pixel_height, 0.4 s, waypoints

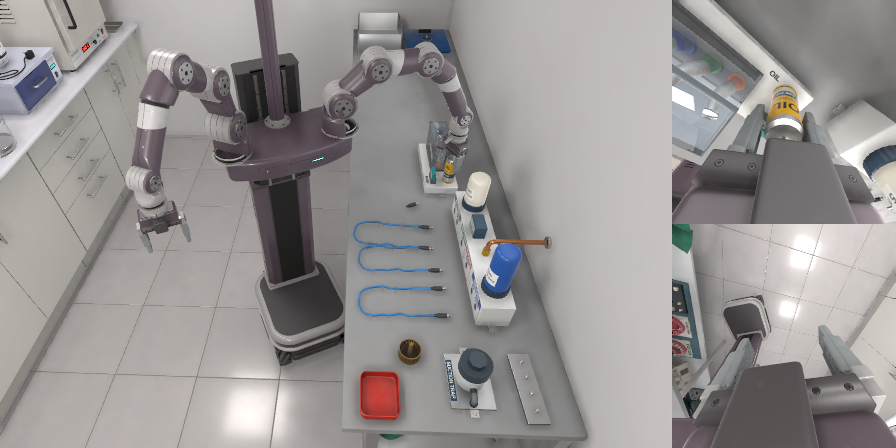R -476 916 847, 0 100 0, -93 0 -38, 94. L 440 1085 1402, -1 100 0, 48 0 -88, 54. Base. Camera 1197, -1 71 71, 100 1 0

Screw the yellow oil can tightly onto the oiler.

R168241280 L450164112500397499500
